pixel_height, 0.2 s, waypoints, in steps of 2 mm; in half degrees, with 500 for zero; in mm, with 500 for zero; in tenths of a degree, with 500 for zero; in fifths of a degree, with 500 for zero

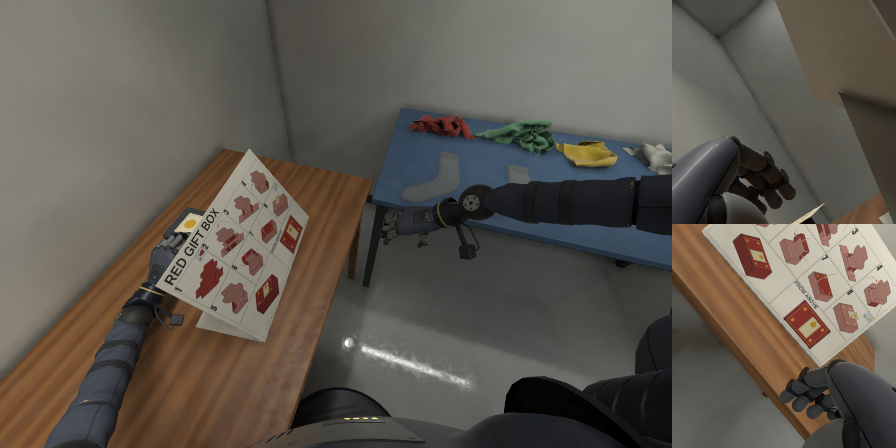R 180 580 397, -1 98 18, -99 -3 14, 75, tips 15 2 124, 21 92 126, 4 92 125, -13 93 122, -28 94 107. L -395 620 410, 28 44 85, -13 90 -42, 28, tips 15 -26 124, 21 -68 125, 4 -69 125, -13 -69 122, -27 -71 109. Base. Head -9 52. Camera 1488, 0 78 62, 100 0 0

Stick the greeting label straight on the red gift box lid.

R403241454500500500499t500501500i500500500m500500500r500500500l500500500 L200242431500500500496t500497499i500501500m500501500r500502500l500502500 B500500500 E501500
